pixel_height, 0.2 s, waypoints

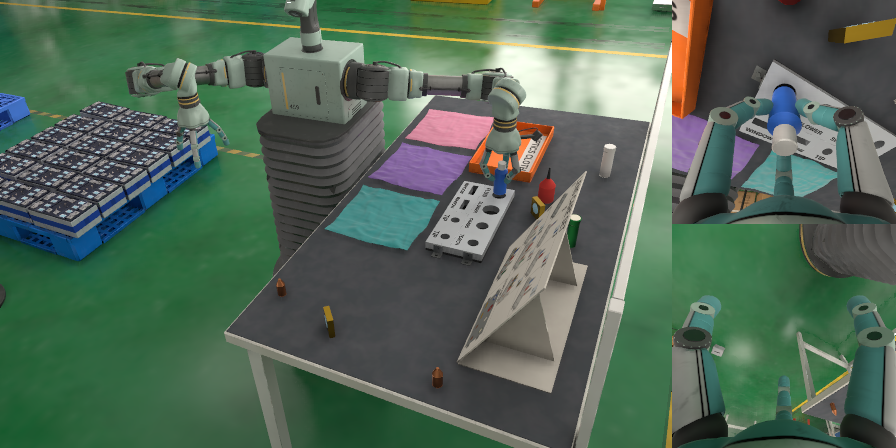R -481 825 1590, 0 100 0, 89 0 -45, 142, tips 0 -82 147, 71 41 147, -71 41 147. L 384 898 1436, 1 100 0, 53 0 -85, 29, tips 0 23 146, 19 -11 146, -19 -11 146. Base. Camera 990, -5 58 81, 100 9 0

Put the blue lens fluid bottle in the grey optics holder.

R200149166500500500500 L500175090500500500485t500487495i483508492m516510492 B500500500
